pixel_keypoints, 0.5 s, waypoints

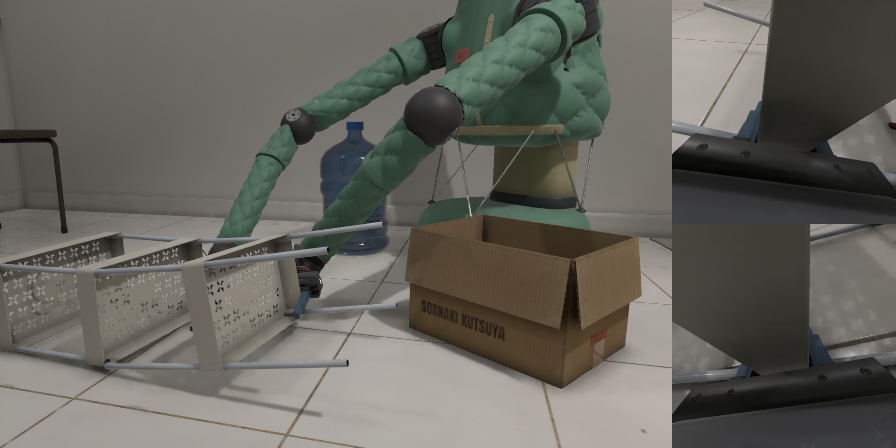R -367 222 1227, -24 61 -75, -96 -2 29, 48. L -114 203 1115, -22 54 -81, -94 11 33, 47. Camera 461, -1 -98 -19

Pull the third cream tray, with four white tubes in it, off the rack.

R373583511363632513344630508 L464584493440634486464631491
